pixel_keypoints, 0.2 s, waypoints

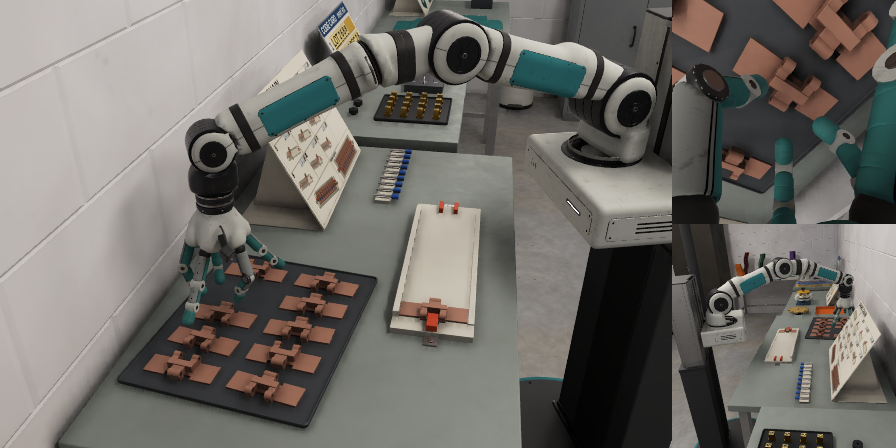R -191 107 1114, 0 89 45, -80 -27 53, 53, tips 0 -34 147, 108 -35 133, 21 28 147, -20 28 147, -106 -35 135. Base. Camera 703, -2 -87 -50

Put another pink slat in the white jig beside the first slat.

R381500500401604502373585499t500500500i504499496m500500500r500500500l496499496
